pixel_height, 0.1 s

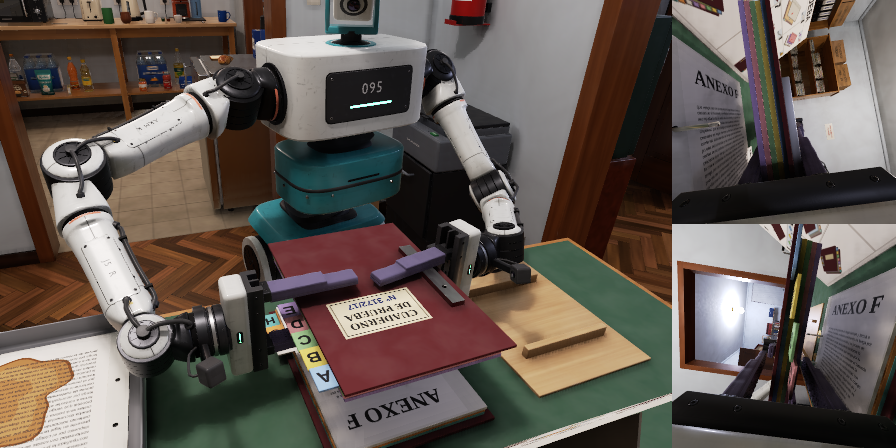R 23 409 532, 93 0 36, 0 100 0, 65. L 72 405 551, -84 -1 -53, 1 -100 0, 37. Base. Camera 536, 1 48 88, 100 -2 0

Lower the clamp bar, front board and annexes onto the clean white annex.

R351298127500500500500 L380287134499500501464 B500500500
